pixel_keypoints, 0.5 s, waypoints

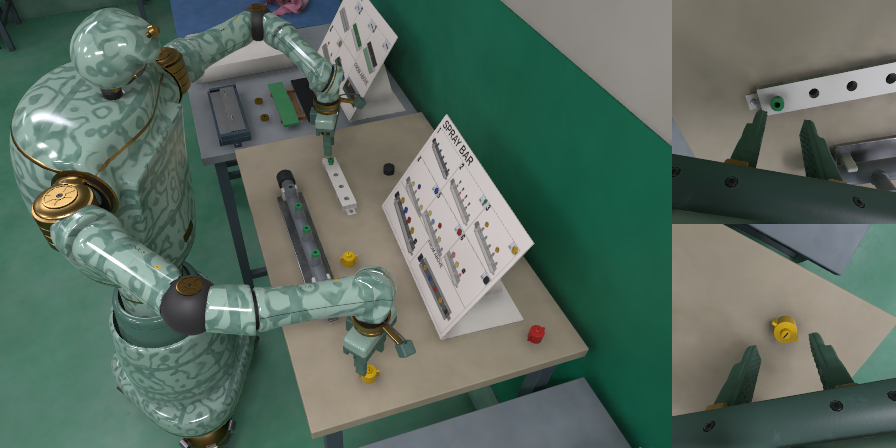R 66 258 1063, 3 69 72, -57 60 -55, 52. L -19 -213 1499, 2 69 72, -14 72 -68, 36. Base. Camera 1023, -3 -69 -72

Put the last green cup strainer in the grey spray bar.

R534645501 L492336516492399516495380515 B500500500
